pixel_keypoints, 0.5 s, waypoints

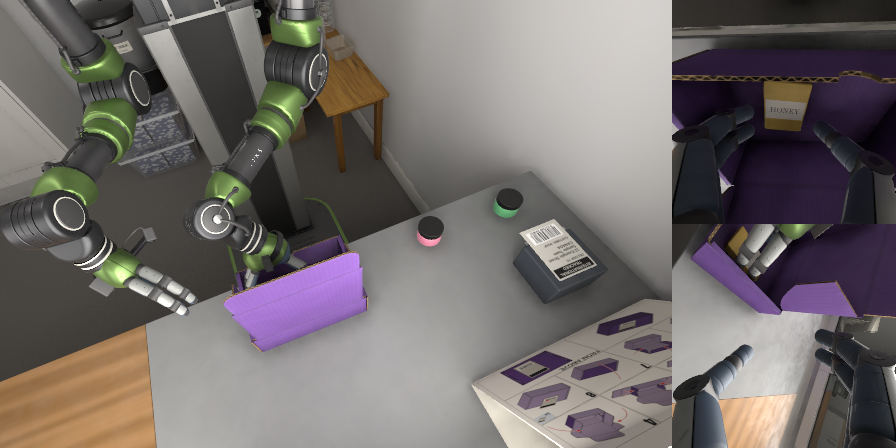R -276 142 619, 75 59 30, 51 -23 -83, 68, tips 0 -43 145, 12 42 147, -12 42 146. L -119 141 758, 15 75 65, 96 -27 9, 66, tips 0 42 145, 12 -41 147, -12 -40 147. Base. Camera 753, -8 -55 -83

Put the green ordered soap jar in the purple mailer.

R281562500341619503348616496t500500500i500500500m500501500 L432464433474529427425551422t500509500i500490500m500490500
